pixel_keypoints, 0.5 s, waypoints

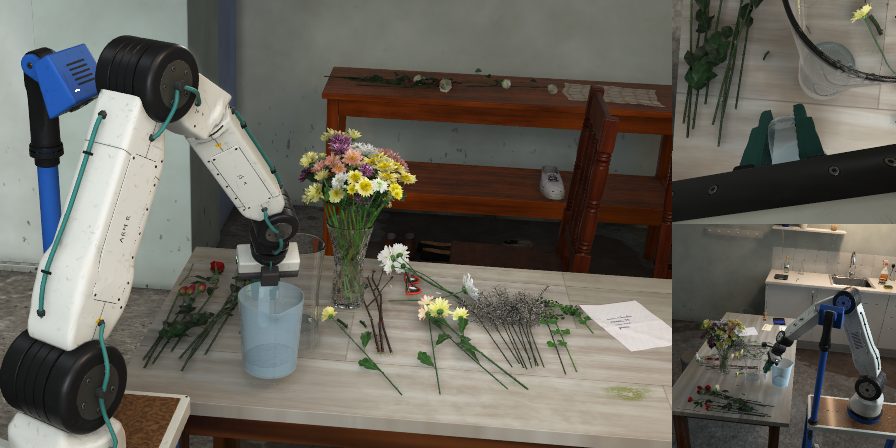R -137 131 1973, -12 65 75, 98 -4 19, 22. Camera 1000, 3 -93 -37

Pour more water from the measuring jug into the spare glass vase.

R447573510429634509461633508
